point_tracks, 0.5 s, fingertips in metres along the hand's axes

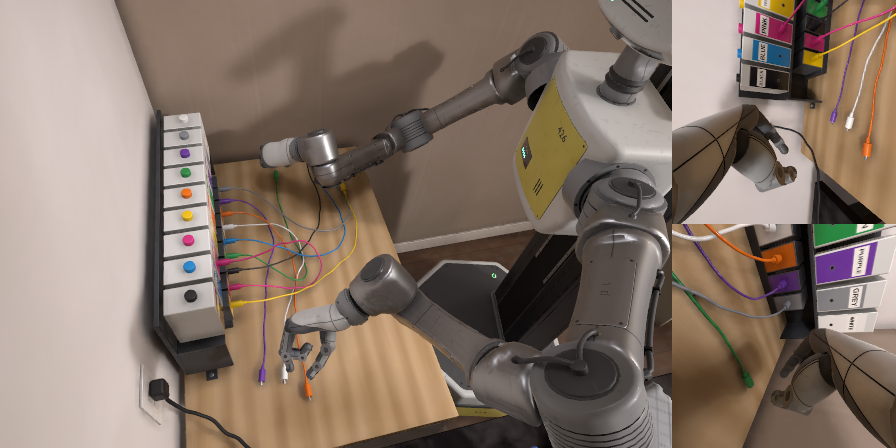R -176 -183 1253, -16 -10 98, -98 12 -15, 12, tips 15 31 134, 16 71 136, 7 47 80, -11 44 71. L -64 262 793, -23 95 20, 96 25 -14, 12, tips 15 -31 134, 16 -70 136, 6 -47 80, -11 -43 71. Base. Camera 966, 4 -61 -79
0: (275.1, 157.8, 1.135)
1: (279.6, 159.1, 1.255)
2: (268.4, 160.1, 1.251)
3 thumb: (0.015, 0.031, 0.134)
4 index: (0.016, 0.071, 0.136)
5 middle: (0.007, 0.047, 0.080)
6 ring: (-0.011, 0.044, 0.071)
10: (314.1, 306.4, 0.769)
11: (308.1, 369.3, 0.790)
12: (291.7, 364.1, 0.795)
13 thumb: (0.015, -0.031, 0.134)
14 index: (0.016, -0.070, 0.136)
15 middle: (0.006, -0.047, 0.080)
16 ring: (-0.011, -0.043, 0.071)
base: (0.000, 0.000, 0.000)

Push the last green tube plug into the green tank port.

0: (275.9, 185.6, 1.190)
1: (280.9, 175.0, 1.304)
2: (270.1, 175.8, 1.300)
3 thumb: (0.015, 0.030, 0.134)
4 index: (0.016, 0.070, 0.136)
5 middle: (0.007, 0.048, 0.080)
10: (313.9, 306.6, 0.769)
11: (307.9, 369.5, 0.791)
12: (291.5, 364.3, 0.795)
13 thumb: (0.016, -0.031, 0.134)
14 index: (0.016, -0.069, 0.136)
